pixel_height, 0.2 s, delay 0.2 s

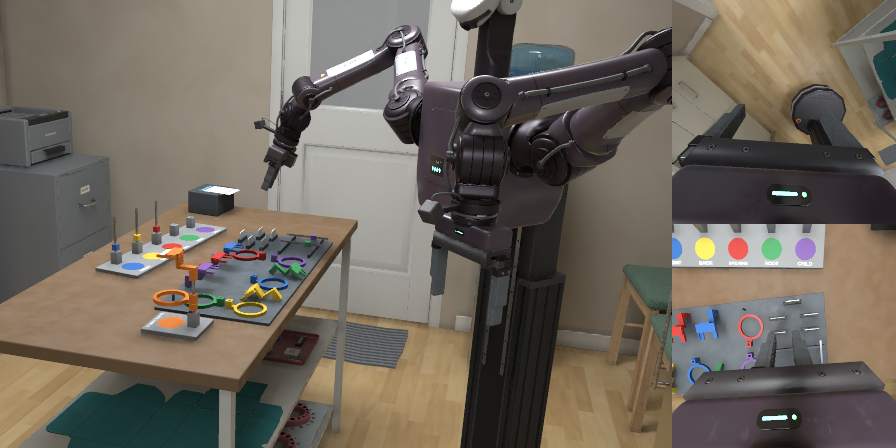R -166 470 1969, -34 93 10, 24 -1 97, 22. L 207 389 973, 0 100 0, -53 0 85, 110. Base. Camera 661, 1 28 96, 100 -5 0

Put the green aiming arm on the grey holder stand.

R293210116495497482500 L464300272500500500500 B500500500
